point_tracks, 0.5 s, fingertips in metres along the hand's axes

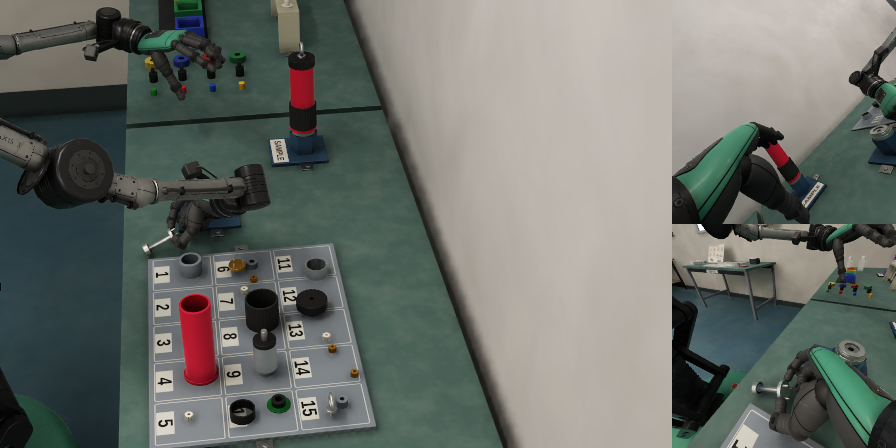R -293 24 1993, -57 76 31, -30 -54 78, 14, tips 17 26 107, 18 66 108, 7 44 68, -10 41 61, -22 40 55. L -274 -281 2193, 64 76 14, -63 41 67, 96, tips 15 12 123, 21 -106 124, 4 -106 125, -12 -107 122, -28 -104 102. Base. Camera 1184, 0 -82 -58
0: (206.6, 184.9, 1.956)
1: (172.0, 242.1, 1.980)
2: (168.5, 231.5, 2.006)
3 thumb: (0.017, 0.026, 0.107)
4 index: (0.018, 0.066, 0.108)
5 middle: (0.007, 0.044, 0.068)
6 ring: (-0.010, 0.041, 0.061)
7 little: (-0.022, 0.040, 0.055)
10: (154.8, 31.5, 2.176)
11: (179.5, 93.6, 2.232)
12: (211.7, 64.6, 2.155)
13 thumb: (0.015, 0.012, 0.123)
14 index: (0.021, -0.106, 0.124)
15 middle: (0.004, -0.106, 0.125)
16 ring: (-0.012, -0.107, 0.122)
17 little: (-0.028, -0.104, 0.102)
base: (0.000, 0.000, 0.000)

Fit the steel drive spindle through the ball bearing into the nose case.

0: (210.2, 181.8, 1.955)
1: (175.4, 238.5, 1.980)
2: (172.2, 229.0, 2.004)
3 thumb: (0.017, 0.027, 0.106)
4 index: (0.018, 0.062, 0.107)
5 middle: (0.007, 0.044, 0.067)
6 ring: (-0.011, 0.041, 0.061)
7 little: (-0.021, 0.040, 0.054)
10: (154.8, 31.5, 2.176)
11: (179.5, 93.7, 2.232)
12: (211.7, 64.6, 2.155)
